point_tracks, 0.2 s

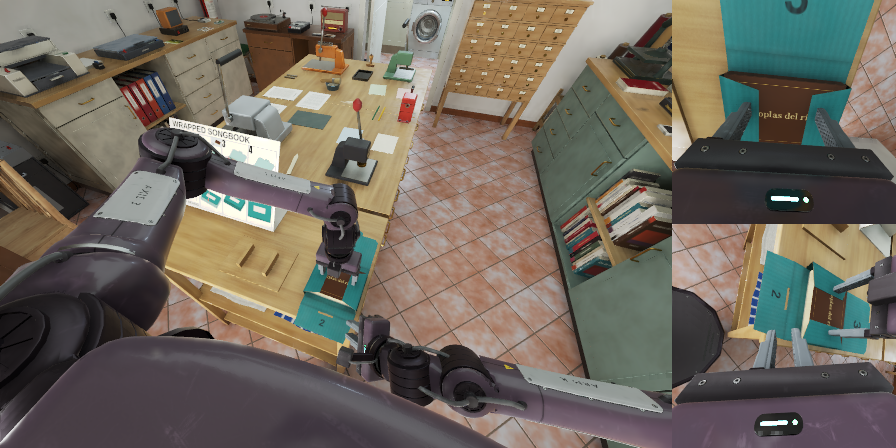R 37 254 568, -39 7 92, 8 -99 11, 20. L 7 150 693, 0 62 78, 94 27 -21, 85. Base. Head 20 52. Camera 670, 0 -62 -78
0: (378.6, 350.2, 0.458)
1: (350.0, 337.8, 0.566)
2: (351.2, 320.5, 0.570)
10: (337.8, 252.9, 0.599)
11: (354.7, 280.2, 0.682)
12: (320.7, 268.8, 0.704)
base: (0.000, 0.000, 0.000)
head: (0.351, 0.899)

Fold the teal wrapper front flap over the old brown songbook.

0: (377.3, 354.1, 0.454)
1: (348.1, 341.6, 0.561)
2: (351.5, 324.2, 0.568)
10: (337.7, 253.4, 0.601)
11: (354.5, 280.5, 0.684)
12: (320.5, 269.2, 0.706)
head: (0.349, 0.899)
